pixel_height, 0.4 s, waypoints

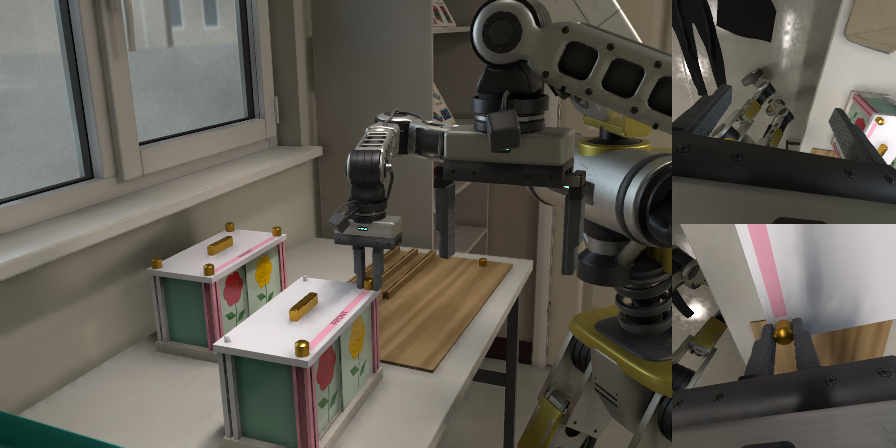R 41 430 1112, -1 100 0, -92 -1 40, 20. L 157 213 617, 0 100 0, -86 0 51, 110. Base. Camera 626, -1 28 96, 100 4 0

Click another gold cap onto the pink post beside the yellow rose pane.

R368280197500500500517 L504251413 B500500500
